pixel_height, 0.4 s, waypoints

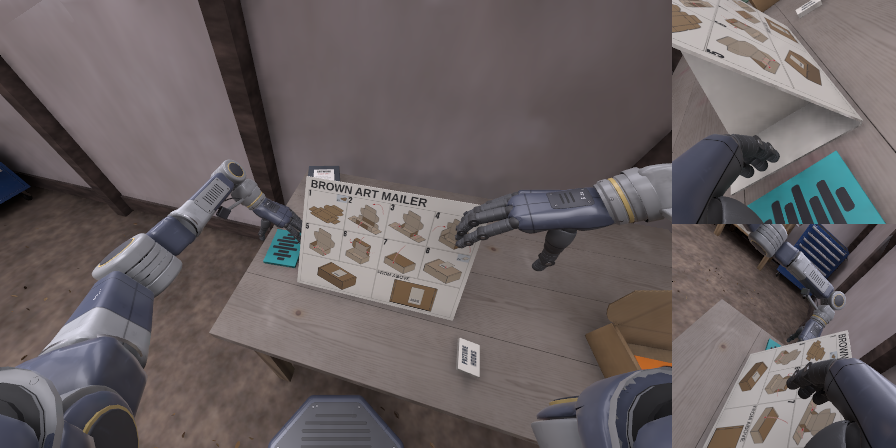R 270 329 230, -13 99 4, -94 -14 30, 96, tips 15 -16 121, 21 109 122, 4 110 124, -13 111 119, -28 109 99. L -163 584 454, 5 99 -11, -98 7 18, 96, tips 15 19 119, 21 -113 120, 4 -114 121, -12 -114 118, -28 -111 98. Base. Head 0 48. Camera 625, 0 75 67, 100 0 0

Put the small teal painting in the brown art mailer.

R498252296t500500500i500501500m500500500r500500500l500500500 L288246011500500500500t500500500i500500500m500500500r500500499l500500500 B500500500 E499500
